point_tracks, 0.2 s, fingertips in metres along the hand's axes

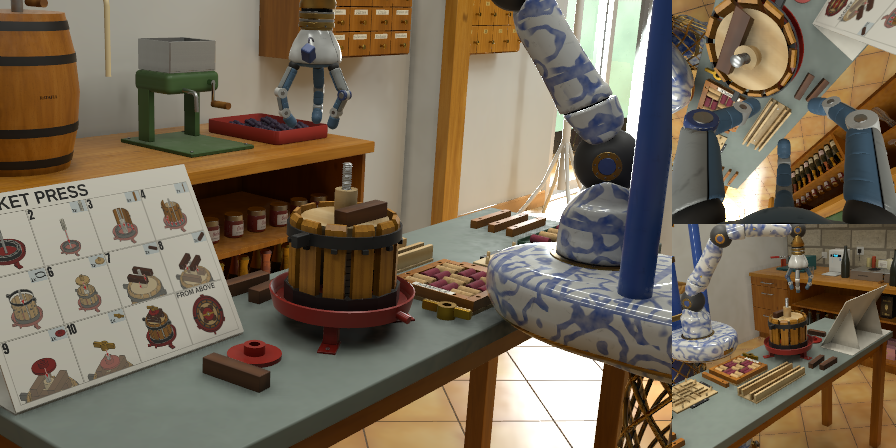R -38 -180 1566, -4 97 25, -81 -17 57, 62, tips 0 -39 146, 34 20 147, -34 20 146. Base. Camera 572, 4 -97 -25
0: (314.9, 45.9, 1.537)
1: (332.1, 120.1, 1.543)
2: (293.9, 114.9, 1.589)
3 thumb: (0.000, -0.039, 0.146)
4 index: (0.034, 0.020, 0.147)
5 middle: (-0.034, 0.020, 0.146)
base: (0.000, 0.000, 0.000)

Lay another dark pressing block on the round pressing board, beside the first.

0: (291.4, 48.7, 1.582)
1: (308.1, 120.8, 1.590)
2: (271.0, 115.5, 1.634)
4 index: (0.034, 0.020, 0.146)
